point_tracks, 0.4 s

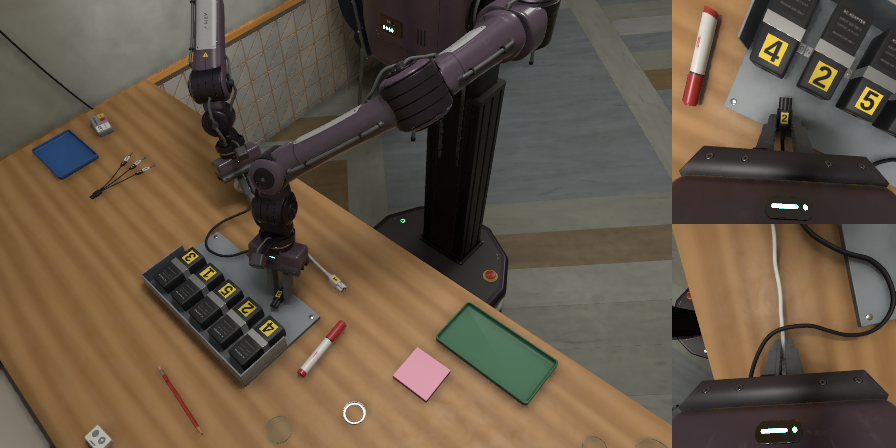R -201 -67 1317, 29 81 51, -80 50 -34, 5. L -114 138 1124, -1 82 57, -92 -24 33, 20. Base. Camera 957, -9 -65 -75
0: (233.2, 152.3, 1.255)
1: (256.8, 193.0, 1.321)
2: (248.0, 198.0, 1.312)
10: (276.8, 243.4, 1.055)
11: (271.5, 286.9, 1.131)
12: (288.7, 292.3, 1.118)
base: (0.000, 0.000, 0.000)

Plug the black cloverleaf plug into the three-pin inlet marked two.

0: (233.0, 152.0, 1.255)
1: (255.6, 193.2, 1.320)
2: (248.7, 197.2, 1.314)
10: (276.9, 243.6, 1.055)
11: (273.1, 285.6, 1.133)
12: (280.1, 290.4, 1.123)
